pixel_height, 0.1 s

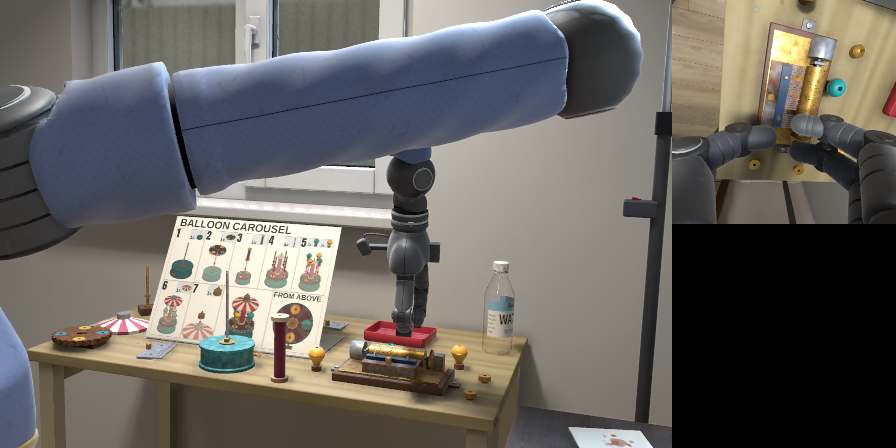R 127 347 1253, 3 99 15, 22 -15 96, 12, tips 0 -18 159, 15 16 160, -15 17 160. Camera 446, 0 14 99, 100 -2 0

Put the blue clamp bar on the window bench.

R403327100500514500501t500500500i500500500m500500501
